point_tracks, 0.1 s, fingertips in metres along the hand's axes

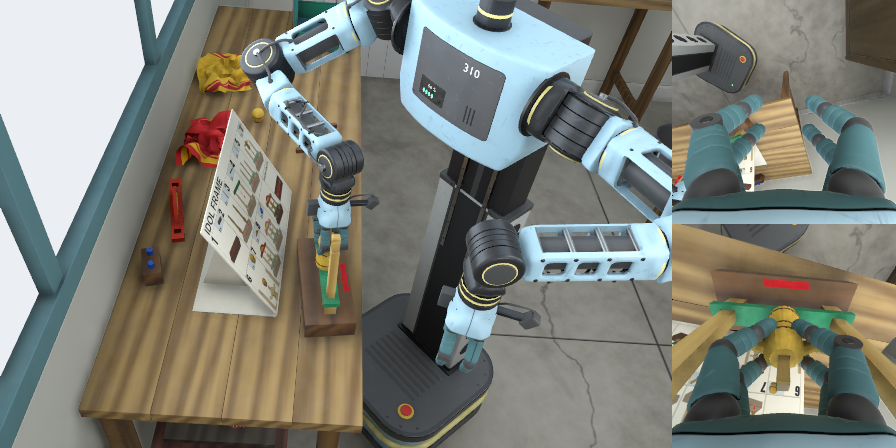R -17 41 1280, -11 71 69, 21 70 -69, 14, tips 20 -14 130, 19 15 130, -19 15 130, -19 -16 130. L 187 188 943, -8 68 73, -32 68 -66, 43, tips 19 30 131, 19 -30 131, -19 -30 131, -19 30 131. Base. Camera 1098, 7 -70 -71
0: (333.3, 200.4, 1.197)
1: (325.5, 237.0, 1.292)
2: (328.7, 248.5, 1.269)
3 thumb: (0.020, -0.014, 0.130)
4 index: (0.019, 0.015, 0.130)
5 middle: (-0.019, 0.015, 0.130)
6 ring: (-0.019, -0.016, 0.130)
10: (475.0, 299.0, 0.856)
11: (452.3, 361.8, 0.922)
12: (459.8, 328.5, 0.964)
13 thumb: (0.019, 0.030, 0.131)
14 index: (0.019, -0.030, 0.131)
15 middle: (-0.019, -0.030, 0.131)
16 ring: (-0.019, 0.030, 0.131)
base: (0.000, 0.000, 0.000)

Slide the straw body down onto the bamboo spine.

0: (333.2, 200.5, 1.198)
1: (324.1, 232.1, 1.302)
2: (330.0, 253.7, 1.259)
3 thumb: (0.019, -0.031, 0.131)
4 index: (0.019, 0.032, 0.131)
5 middle: (-0.019, 0.031, 0.131)
6 ring: (-0.019, -0.031, 0.131)
10: (475.0, 299.0, 0.856)
11: (452.3, 361.9, 0.922)
12: (459.9, 328.5, 0.965)
15 middle: (-0.019, -0.031, 0.131)
